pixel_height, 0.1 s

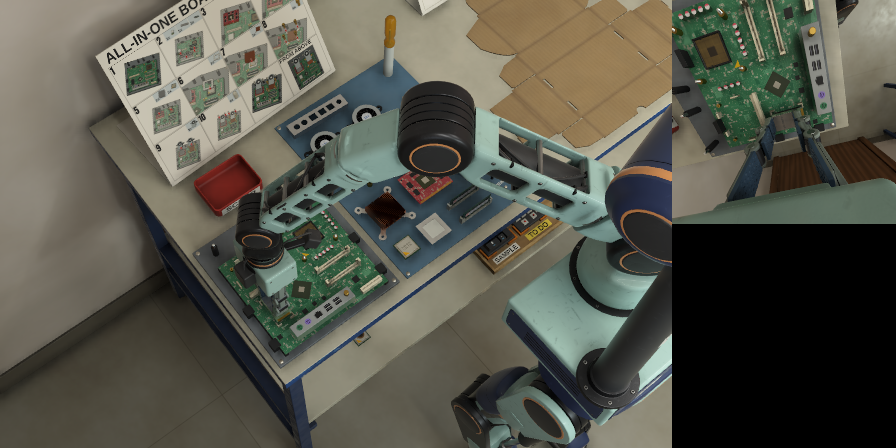R -137 1463 627, -1 100 -1, 60 0 -80, 32. Base. Camera 1521, -2 88 47, 100 2 0

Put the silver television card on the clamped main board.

R272296057500500500492 B500500500
